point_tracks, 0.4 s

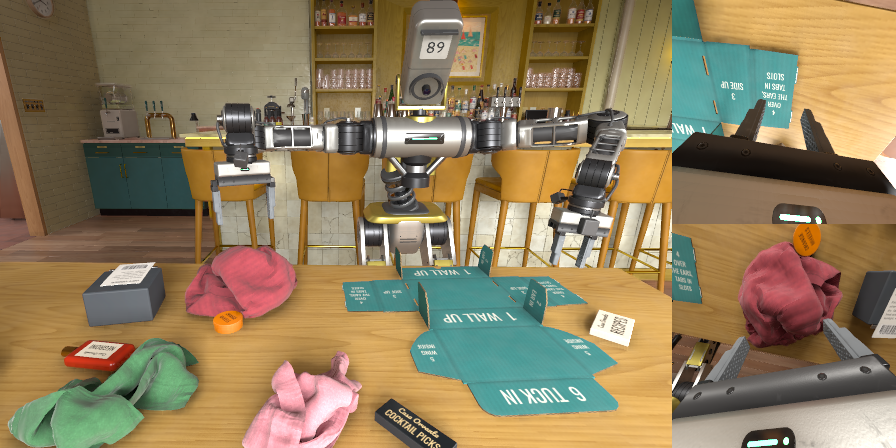R -202 -18 807, 0 96 27, -89 12 -43, 104. L 549 87 855, -10 95 29, 99 12 -6, 50. Base. Camera 402, 0 -96 -28
0: (241.0, 160.8, 0.775)
1: (271.7, 211.9, 0.834)
2: (216.3, 218.2, 0.780)
10: (581.7, 211.0, 0.820)
11: (581.6, 261.5, 0.853)
12: (551.3, 257.7, 0.857)
base: (0.000, 0.000, 0.000)

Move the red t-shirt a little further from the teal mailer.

0: (242.0, 186.1, 0.795)
1: (271.8, 234.0, 0.856)
2: (218.0, 241.8, 0.802)
10: (582.2, 211.5, 0.819)
11: (582.3, 262.1, 0.853)
12: (551.8, 258.3, 0.857)
